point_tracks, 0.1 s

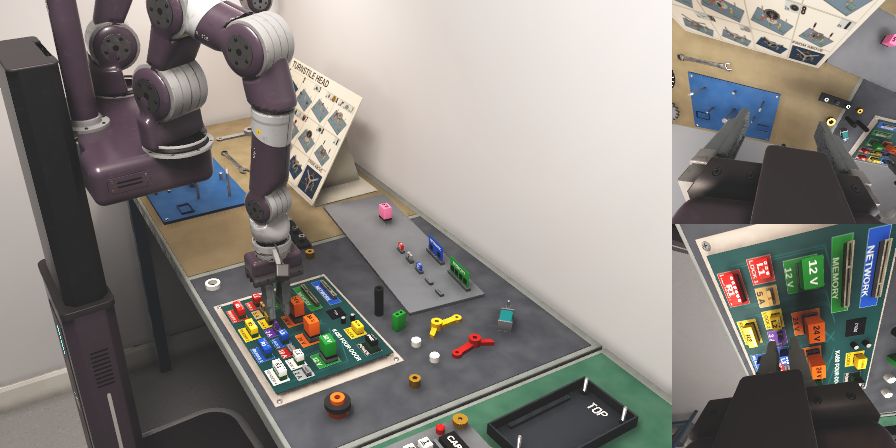R -110 158 1353, 3 88 48, 89 -24 38, 18. L -176 -317 1750, 3 88 48, 51 40 -76, 94. Base. Camera 846, -3 -88 -48
0: (271.7, 252.2, 1.296)
1: (267.0, 310.2, 1.346)
2: (285.7, 304.4, 1.361)
10: (258.2, 42.6, 1.693)
11: (272.5, 98.3, 1.707)
12: (252.3, 85.9, 1.794)
base: (0.000, 0.000, 0.000)

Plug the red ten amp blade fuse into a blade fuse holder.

0: (286.0, 233.1, 1.309)
1: (280.6, 291.1, 1.359)
2: (299.1, 285.7, 1.373)
10: (257.9, 42.5, 1.693)
11: (272.2, 98.2, 1.707)
12: (252.0, 85.9, 1.794)
